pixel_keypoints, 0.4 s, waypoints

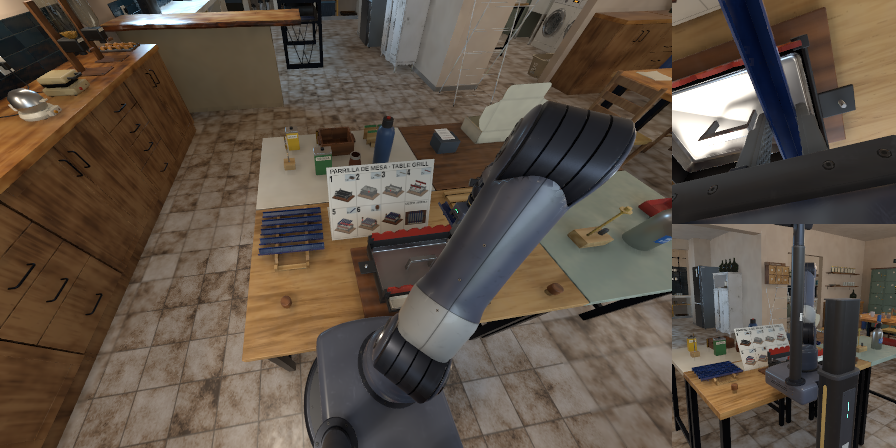R 405 22 737, -1 61 79, 99 -11 9, 28. Base. Head -8 52. Camera 793, 0 -61 -79

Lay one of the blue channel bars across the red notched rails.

R644491486622527489628525486 B500501500 E500500
